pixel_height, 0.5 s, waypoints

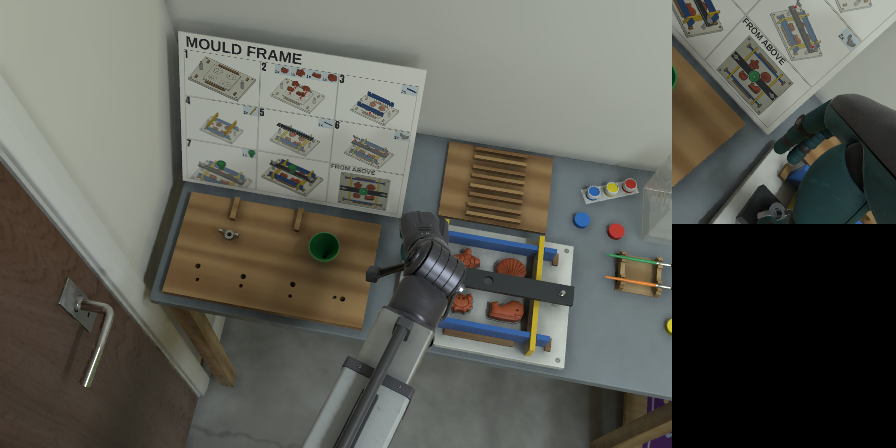R 120 1246 498, 1 100 0, -1 0 100, 53, tips 9 12 122, 24 80 123, 7 80 122, -9 32 79, -18 32 70. Base. Camera 1318, 0 92 40, 100 1 0

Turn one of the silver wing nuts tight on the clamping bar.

R406233071500480501496t509505500i500500500r500500499l501500500 B500500500
